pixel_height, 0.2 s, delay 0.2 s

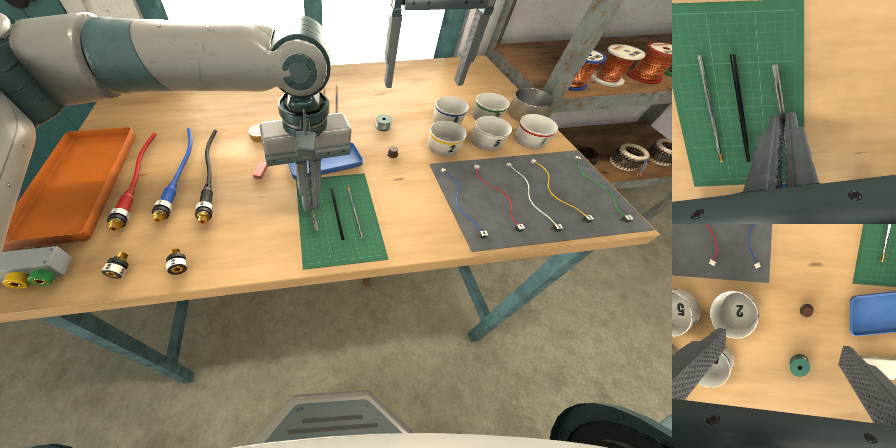R 171 285 573, 0 100 0, -100 0 -6, 128. L -48 421 376, -2 100 0, -97 -2 -24, 5. Camera 452, 0 79 61, 100 0 0

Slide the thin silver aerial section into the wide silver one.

R421080166500504500488 L292183066491440516495
